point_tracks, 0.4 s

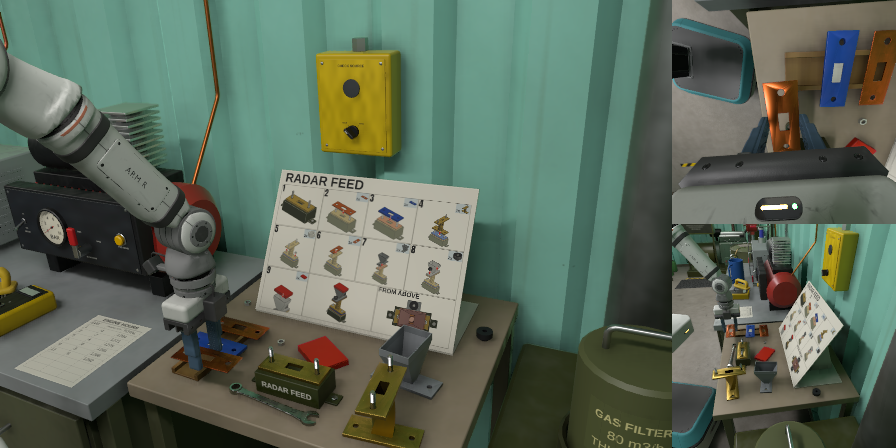R -214 212 942, 5 92 39, 42 -37 83, 43. Camera 612, -5 -93 -38
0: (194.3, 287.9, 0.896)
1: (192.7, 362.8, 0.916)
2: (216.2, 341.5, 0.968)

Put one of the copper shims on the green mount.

0: (249.9, 278.1, 0.865)
1: (248.7, 354.0, 0.889)
2: (266.9, 336.3, 0.932)
